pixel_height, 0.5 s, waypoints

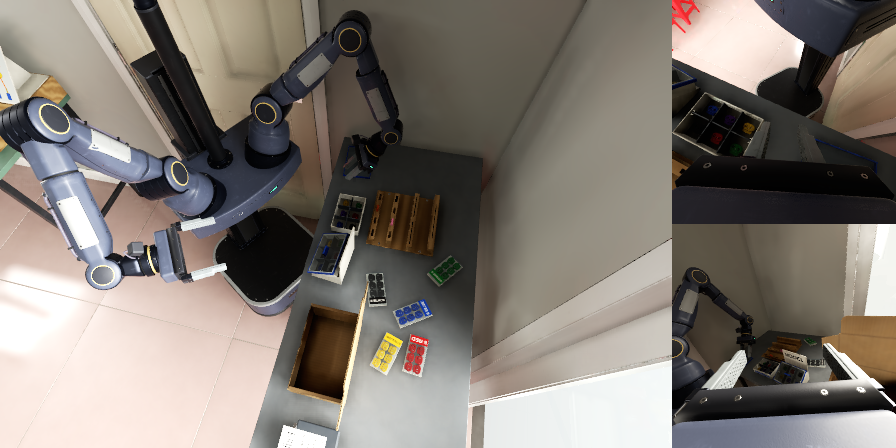R -308 738 376, 92 16 35, 34 12 -93, 110. L 5 1030 804, -63 77 -8, -12 0 99, 38. Base. Camera 1131, -3 87 50, 100 4 0

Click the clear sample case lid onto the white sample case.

R214243393500500500500 L350161098502571510491 B500500500
